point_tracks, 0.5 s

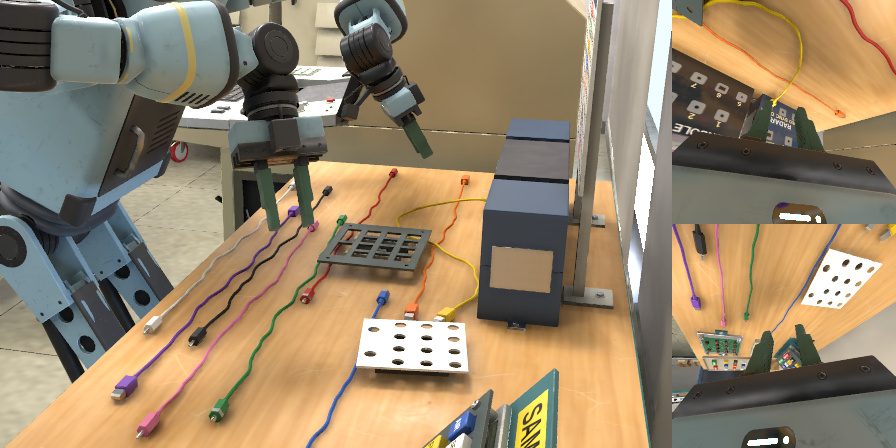R -56 -7 1089, 17 97 -16, 94 -11 33, 32. L 156 -137 1612, 50 79 36, -17 -32 93, 32. Base. Camera 528, 0 -94 -33
0: (273.2, 123.5, 1.108)
1: (268.8, 219.8, 1.080)
2: (309.5, 215.1, 1.097)
10: (389.7, 90.7, 1.569)
11: (417.6, 143.5, 1.637)
12: (425.1, 150.3, 1.588)
base: (0.000, 0.000, 0.000)

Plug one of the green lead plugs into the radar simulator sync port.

10: (366.4, 96.5, 1.529)
11: (385.7, 148.0, 1.613)
12: (402.4, 154.2, 1.571)
